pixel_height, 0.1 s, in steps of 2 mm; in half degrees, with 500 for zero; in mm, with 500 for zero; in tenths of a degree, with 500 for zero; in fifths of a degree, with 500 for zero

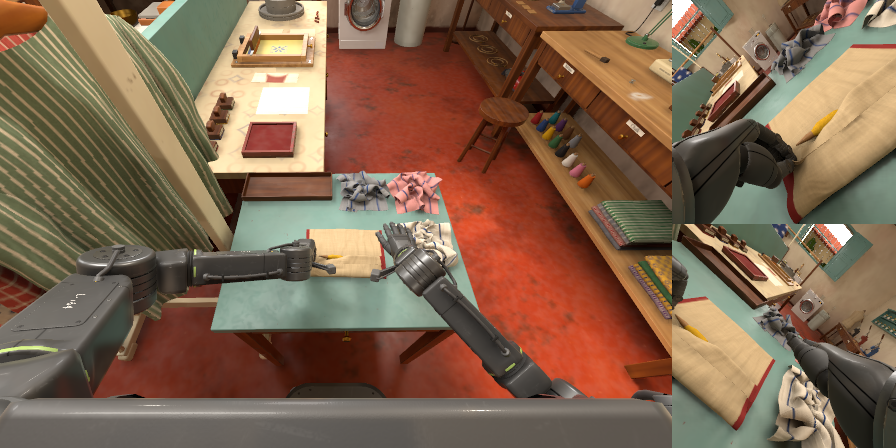R 143 613 332, 0 99 14, -1 -14 99, 25, tips 46 87 62, 22 121 81, 3 129 86, -15 121 82, -33 103 72. L -75 685 356, 0 100 0, 0 0 -100, 0, tips 16 -41 101, 22 -47 105, 7 -44 104, -8 -36 47, -18 -35 43. Base. Head 0 54. Camera 1500, 0 81 58, 100 0 0

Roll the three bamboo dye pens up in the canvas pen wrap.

R389255443500500500499i500500500m500499501r500500500l500500500 L309260410t501482490i496513494m497510494r500500500l500501501 B500500500 E501500
